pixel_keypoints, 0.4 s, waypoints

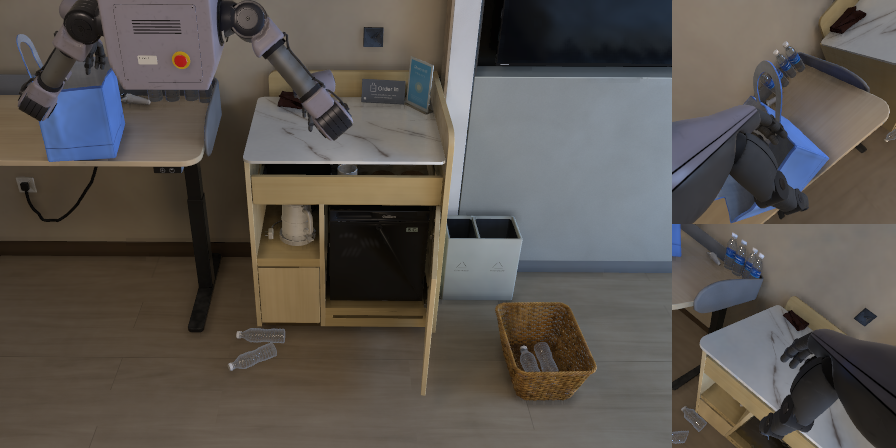R -94 -357 2452, -11 80 59, -15 -60 78, 79, tips 15 0 124, 25 94 125, 5 94 125, -15 95 122, -37 92 108. L -814 -525 2381, -12 91 40, -9 39 -92, 79, tips 15 0 124, 25 -94 125, 5 -94 125, -15 -94 122, -37 -92 108. Base. Camera 2141, 0 -83 -55

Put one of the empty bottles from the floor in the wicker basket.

R457346505455402508449378506t500500500i500500500m500500500r500500500l499502500 L289256510295314520308298511t500500500i500500500m500500500r500500500l499498500
